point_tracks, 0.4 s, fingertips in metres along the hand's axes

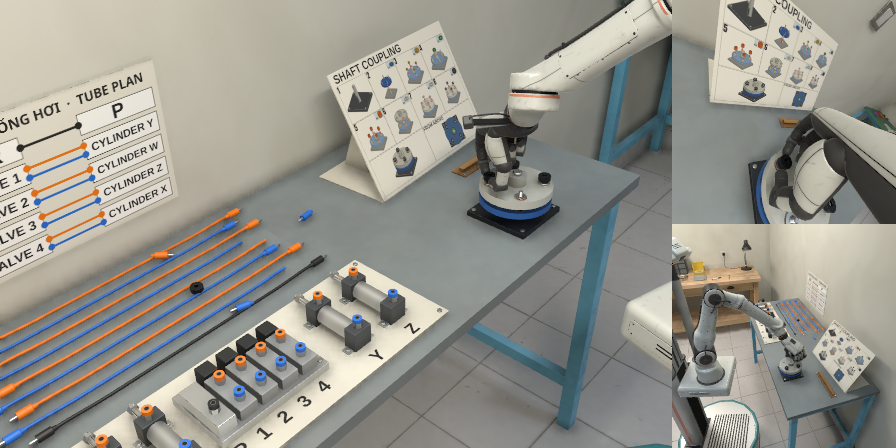R 323 -88 1541, 5 83 56, -11 -55 83, 15, tips 23 40 155, 27 90 156, 9 64 98, -14 59 88, -31 58 79. Base. Camera 880, -4 -83 -56
0: (494.0, 128.8, 1.474)
1: (492.1, 184.9, 1.526)
2: (487.3, 176.4, 1.555)
3 thumb: (0.023, 0.040, 0.155)
4 index: (0.027, 0.090, 0.156)
5 middle: (0.009, 0.064, 0.098)
6 ring: (-0.014, 0.059, 0.088)
7 little: (-0.031, 0.058, 0.079)
base: (0.000, 0.000, 0.000)

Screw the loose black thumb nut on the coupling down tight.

0: (494.0, 128.8, 1.474)
1: (491.4, 183.6, 1.530)
2: (488.0, 177.6, 1.551)
3 thumb: (0.010, 0.048, 0.155)
4 index: (0.040, 0.082, 0.155)
5 middle: (0.009, 0.064, 0.099)
6 ring: (-0.014, 0.059, 0.089)
7 little: (-0.030, 0.058, 0.078)
